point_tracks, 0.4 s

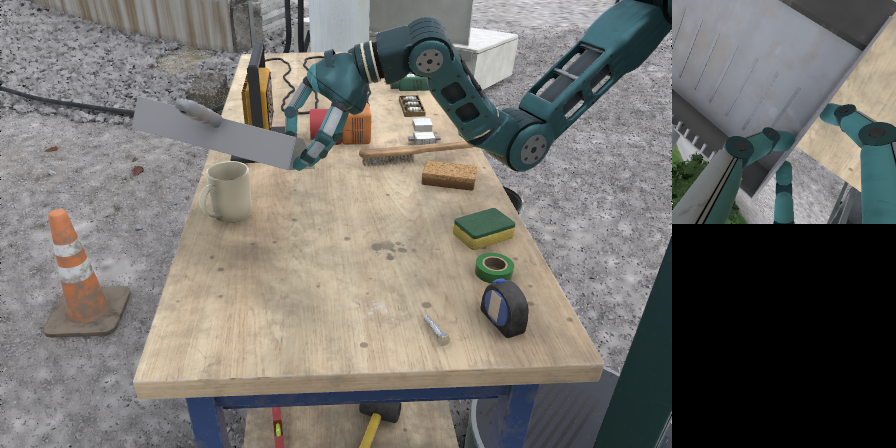R -62 -115 876, -58 77 25, 80 60 0, 47, tips 0 3 147, 42 24 156, -38 22 154. Camera 598, -1 -84 -55
0: (340.3, 81.8, 0.846)
1: (276.9, 134.3, 0.876)
2: (312.0, 160.6, 0.876)
3: (0.000, 0.003, 0.147)
4: (0.042, 0.024, 0.156)
5: (-0.038, 0.022, 0.154)

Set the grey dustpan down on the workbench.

0: (385.4, 110.9, 0.788)
1: (328.5, 169.6, 0.848)
2: (367.4, 191.0, 0.848)
3: (0.000, 0.015, 0.137)
4: (0.034, 0.020, 0.155)
5: (-0.033, 0.019, 0.154)
